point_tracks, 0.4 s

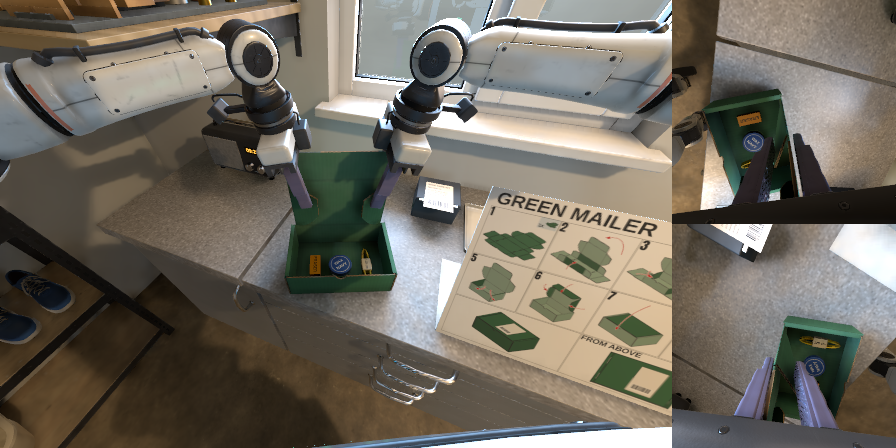R 84 -61 494, -17 58 80, 2 81 -58, 30. L -64 -59 494, 17 58 80, -1 -81 59, 27. Base. Head -5 47. Camera 502, 0 -68 -73
0: (396.6, 146.7, 0.399)
1: (373.5, 185.8, 0.509)
2: (376.3, 203.3, 0.480)
10: (285.6, 147.4, 0.398)
11: (305.5, 186.9, 0.507)
12: (304.0, 203.4, 0.480)
base: (0.000, 0.000, 0.000)
head: (-0.082, 0.820)

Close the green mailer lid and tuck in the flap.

0: (397.3, 147.9, 0.396)
1: (373.2, 182.0, 0.515)
2: (377.6, 210.3, 0.468)
10: (285.4, 148.9, 0.396)
11: (305.9, 182.8, 0.516)
12: (303.5, 211.1, 0.468)
